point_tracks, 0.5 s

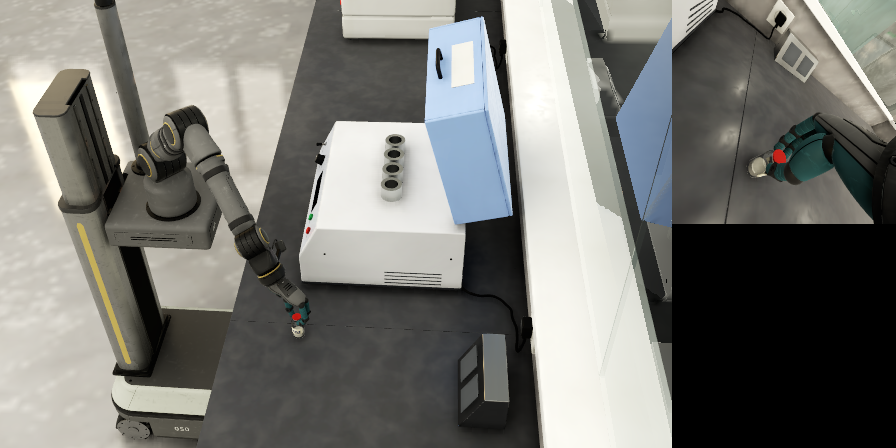R -91 217 1891, 5 74 67, 77 40 -50, 16, tips 13 23 105, 18 52 106, 4 52 105. Camera 1489, -5 -74 -67
0: (292.0, 280.0, 1.811)
1: (290.5, 312.0, 1.900)
2: (302.1, 319.1, 1.882)
3: (0.013, 0.023, 0.105)
4: (0.018, 0.052, 0.106)
5: (0.004, 0.052, 0.105)

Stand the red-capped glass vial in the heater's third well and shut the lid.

0: (293.4, 256.7, 1.781)
1: (295.0, 291.9, 1.866)
2: (301.7, 295.7, 1.856)
3: (0.014, 0.039, 0.101)
4: (0.017, 0.043, 0.102)
5: (0.003, 0.047, 0.103)
